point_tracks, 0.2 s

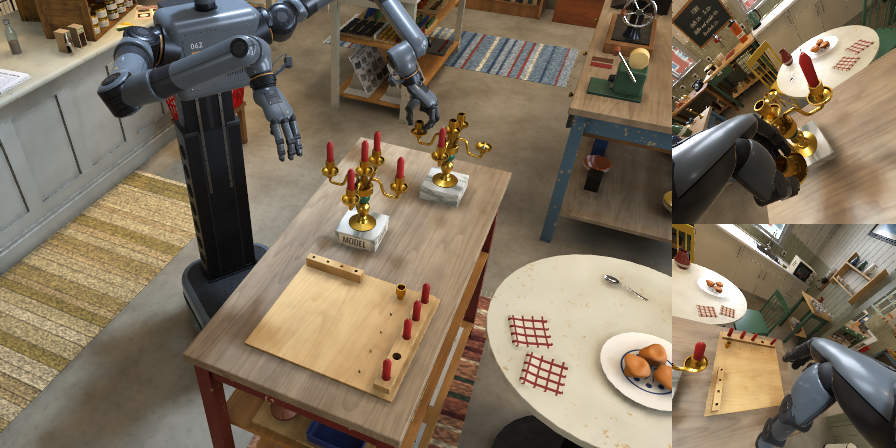R -128 -203 1486, 0 78 63, 50 55 -67, 96, tips 17 -13 122, 29 106 123, 6 107 125, -18 107 121. L 264 -320 1921, -12 75 65, -94 -29 16, 34, tips 17 -22 123, 26 -71 125, 6 -72 125, -13 -41 62. Base. Camera 1205, 0 -78 -63
0: (280.1, 96.1, 1.410)
1: (272.8, 129.9, 1.525)
2: (293.5, 151.4, 1.447)
3: (0.017, -0.013, 0.122)
4: (0.029, 0.106, 0.123)
5: (0.006, 0.107, 0.125)
6: (-0.018, 0.107, 0.121)
10: (426.3, 88.9, 1.843)
11: (409.9, 120.3, 1.925)
12: (426.1, 124.8, 1.917)
13: (0.017, -0.022, 0.123)
14: (0.026, -0.071, 0.125)
15: (0.006, -0.072, 0.125)
16: (-0.013, -0.041, 0.062)
base: (0.000, 0.000, 0.000)

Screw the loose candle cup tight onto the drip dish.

0: (280.3, 96.3, 1.410)
1: (273.0, 130.1, 1.525)
2: (293.7, 151.6, 1.447)
10: (424.2, 87.9, 1.847)
11: (410.1, 122.5, 1.919)
12: (426.7, 123.0, 1.923)
13: (0.017, -0.021, 0.123)
14: (0.026, -0.072, 0.125)
16: (-0.013, -0.040, 0.066)
